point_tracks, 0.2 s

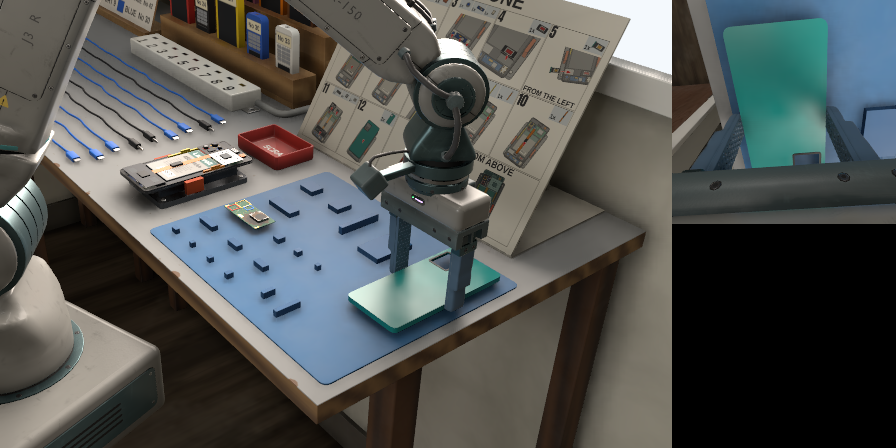R 98 60 870, -3 86 51, -63 -41 66, 75. Camera 509, 3 -86 -50
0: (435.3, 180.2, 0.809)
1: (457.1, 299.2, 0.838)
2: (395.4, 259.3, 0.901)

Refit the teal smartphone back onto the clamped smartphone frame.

0: (435.6, 177.6, 0.808)
1: (454.0, 294.7, 0.840)
2: (398.7, 259.1, 0.897)
